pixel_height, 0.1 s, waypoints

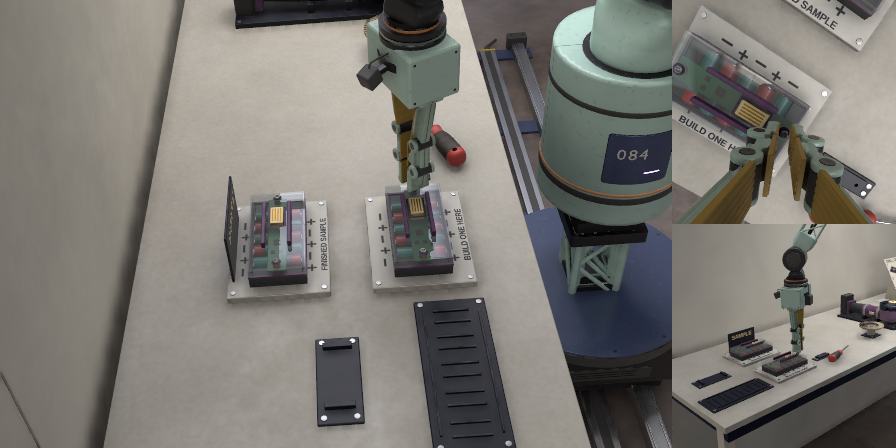R 65 851 1033, 0 100 1, -45 0 89, 13. Camera 933, -4 68 73, 100 6 0

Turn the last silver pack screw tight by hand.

R412176073500500500487
